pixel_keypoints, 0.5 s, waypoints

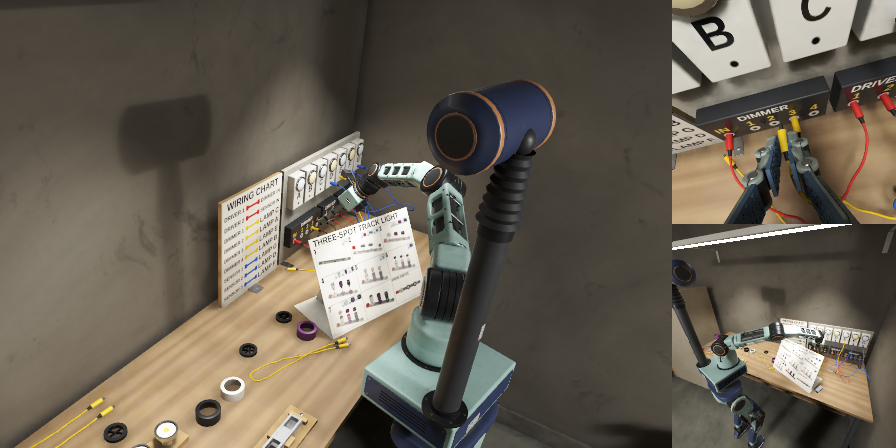R -33 -20 1858, -62 49 61, 48 -37 79, 10. Base. Camera 1036, 10 -87 -48

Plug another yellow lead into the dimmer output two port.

R503484510481511512483508508 B500500500
